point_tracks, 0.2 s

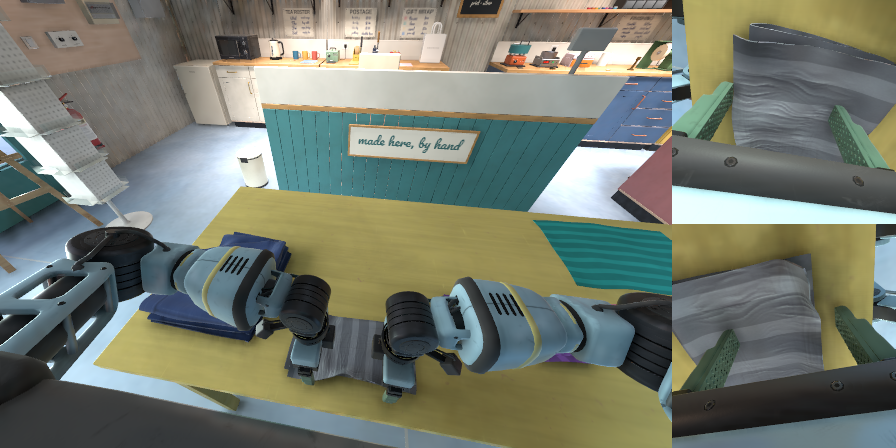R 112 307 479, 0 76 65, -18 64 -74, 95. L -47 287 500, 0 76 65, 15 -65 75, 95. Base. Head 9 43. Camera 1368, 0 -73 -68
0: (398.2, 344.3, 0.400)
1: (387.7, 339.1, 0.522)
2: (387.5, 400.0, 0.436)
10: (309.8, 327.2, 0.422)
11: (319.1, 326.0, 0.543)
12: (307.8, 382.0, 0.457)
base: (0.000, 0.000, 0.000)
head: (0.149, 0.749)

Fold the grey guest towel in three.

0: (398.5, 343.9, 0.398)
1: (387.9, 339.1, 0.519)
2: (387.8, 400.2, 0.433)
10: (309.7, 326.4, 0.420)
11: (319.0, 325.7, 0.541)
12: (307.6, 381.6, 0.455)
